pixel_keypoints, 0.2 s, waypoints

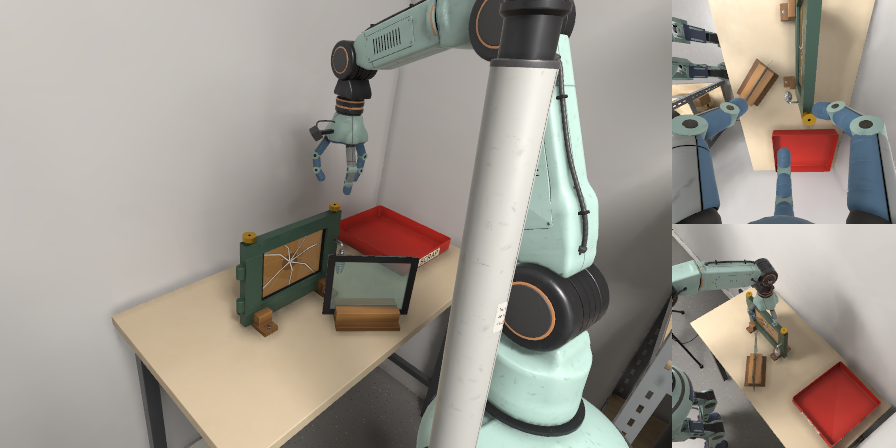R 11 -102 934, -11 88 46, -24 -47 85, 79, tips 0 -53 146, 38 22 147, -38 22 147. Base. Camera 1450, 11 -88 -46

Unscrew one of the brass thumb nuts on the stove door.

R509356518500441526507424509t500510500i490494500m510494500
